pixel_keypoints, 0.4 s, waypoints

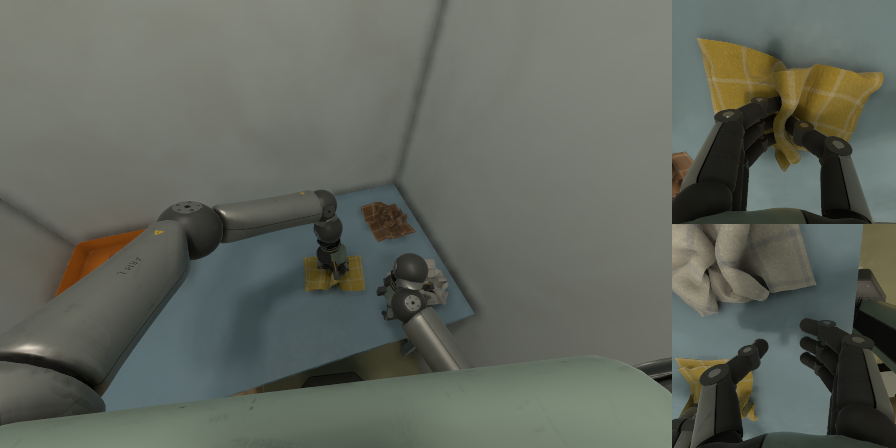R 164 241 749, -3 58 81, 15 81 -57, 36, tips 0 -28 145, 23 26 146, 0 26 146, -23 26 146. L -7 151 831, 6 60 80, -99 13 -2, 1, tips 0 7 142, 23 -7 145, 0 -12 146, -23 -7 145. Base. Head -6 53. Camera 1589, 0 -60 -80

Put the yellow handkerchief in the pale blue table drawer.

R561594500550600504555631497t500500500i500500500m500500500r500500500 L496528462495558466498558466t500496498i500500500m500505498r500500499 B500500500
